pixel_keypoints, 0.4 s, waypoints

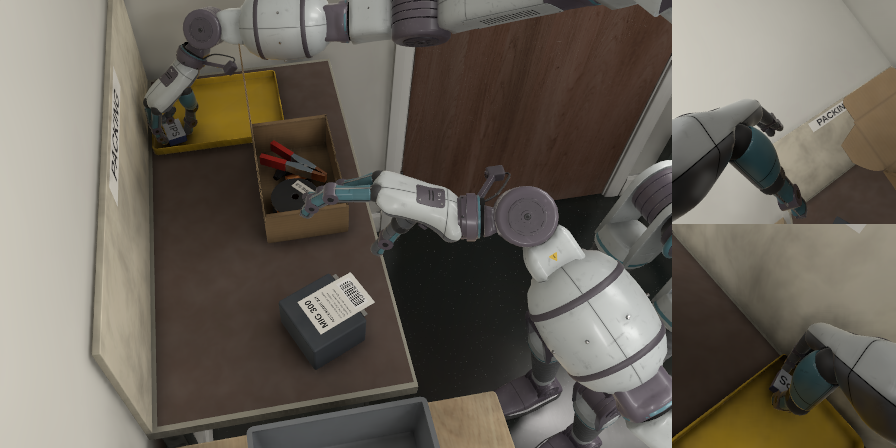R -363 -207 1484, -5 63 77, -83 41 -39, 22, tips 21 28 154, 22 86 155, 8 54 93. L 18 1 973, -70 38 60, 71 48 52, 119, tips 22 14 152, 30 -130 154, 6 -130 154. Base. Camera 1888, 0 -60 -80

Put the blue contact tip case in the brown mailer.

R333284486346344485335351489t502520494i503478493m501499496 L572451500 B500500500
